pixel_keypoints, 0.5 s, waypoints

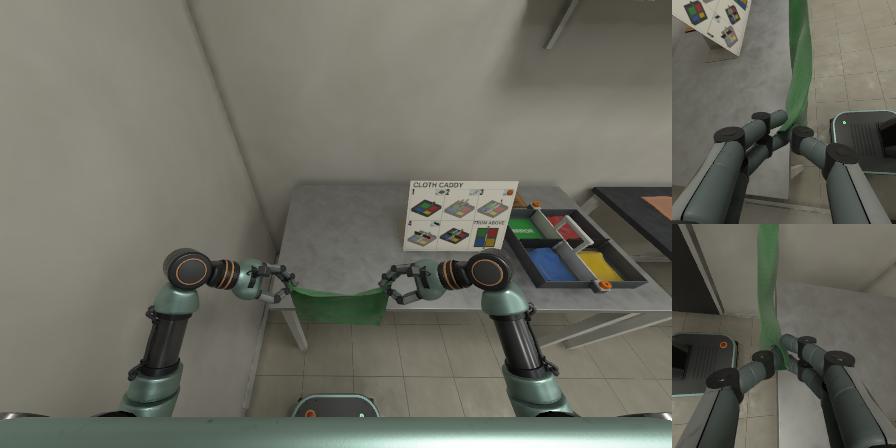R 132 159 574, -67 32 67, 1 -90 44, 0, tips 0 -7 146, 12 4 148, -12 4 147. L -120 158 575, 67 33 66, 0 90 -44, 0, tips 0 5 146, 12 -5 148, -12 -1 147. Base. Head 0 49. Camera 1610, 0 -66 -75

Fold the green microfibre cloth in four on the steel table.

R592585526t500518491i500484492m500485492 L412585529t500482490i500517491m500512494 B500500500
